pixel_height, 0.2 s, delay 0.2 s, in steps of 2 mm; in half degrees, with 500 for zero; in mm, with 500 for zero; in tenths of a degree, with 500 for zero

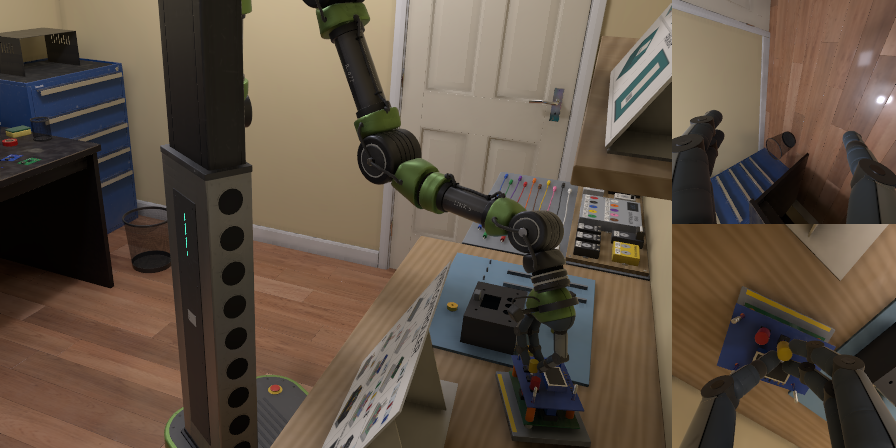R 381 661 908, -3 100 3, -43 -4 90, 5, tips 0 -13 144, 12 14 147, -12 5 145. L -415 702 2117, 18 74 65, -26 67 -69, 126, tips 0 75 145, 12 -74 147, -12 -74 147. Base. Camera 1620, 1 41 91, 100 -3 0

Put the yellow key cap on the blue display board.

R536361477502500502495t500503499i500494498m500501500 L212157459500500500500 B500500500
